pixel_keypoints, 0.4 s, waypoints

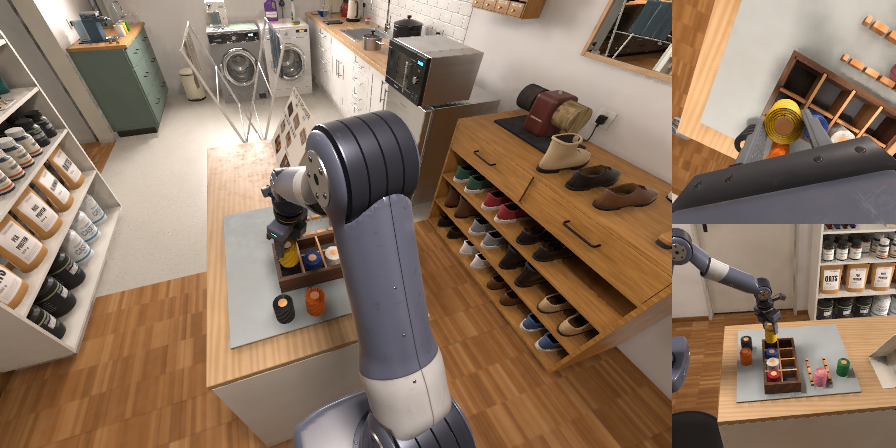R -132 58 774, -15 64 75, 47 -62 63, 51. Base. Camera 749, 0 -71 -70

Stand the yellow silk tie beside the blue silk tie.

R454501531446553531458530524 B500500500
